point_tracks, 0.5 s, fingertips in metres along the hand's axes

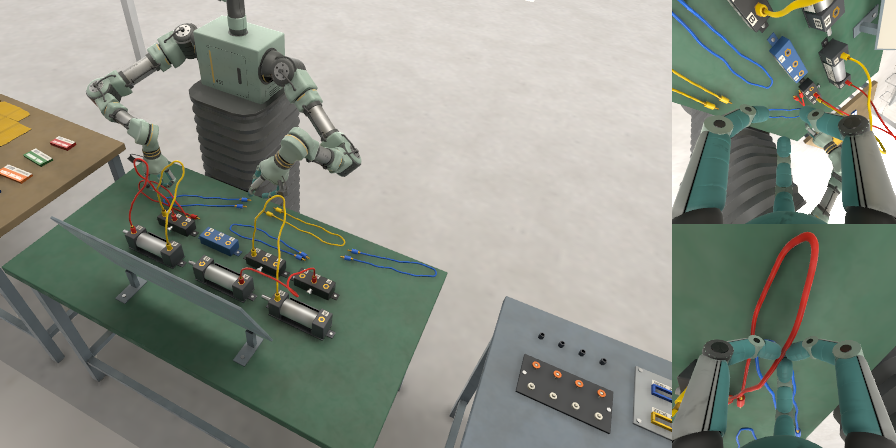R -657 -140 1755, -5 70 71, 64 -52 56, 7, tips 0 -12 132, 9 6 132, -10 7 131. L -249 -108 1479, -59 51 63, -51 36 -78, 40, tips 0 29 147, 24 -14 147, -24 -14 146. Base. Camera 1234, 6 -70 -71
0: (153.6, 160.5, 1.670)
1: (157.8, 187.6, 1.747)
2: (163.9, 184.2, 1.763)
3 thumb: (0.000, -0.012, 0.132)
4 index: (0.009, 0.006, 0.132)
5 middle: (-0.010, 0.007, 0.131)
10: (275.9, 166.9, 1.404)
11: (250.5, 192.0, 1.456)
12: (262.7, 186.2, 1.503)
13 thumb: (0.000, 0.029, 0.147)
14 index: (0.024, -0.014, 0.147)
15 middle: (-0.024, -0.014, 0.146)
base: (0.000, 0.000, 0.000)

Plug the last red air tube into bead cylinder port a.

0: (144.4, 136.3, 1.605)
1: (153.7, 166.7, 1.678)
2: (156.5, 163.6, 1.692)
3 thumb: (0.000, -0.008, 0.130)
4 index: (0.005, 0.003, 0.129)
5 middle: (-0.006, 0.004, 0.129)
10: (275.9, 166.8, 1.404)
11: (250.5, 192.0, 1.456)
12: (262.8, 186.1, 1.503)
13 thumb: (0.000, 0.028, 0.147)
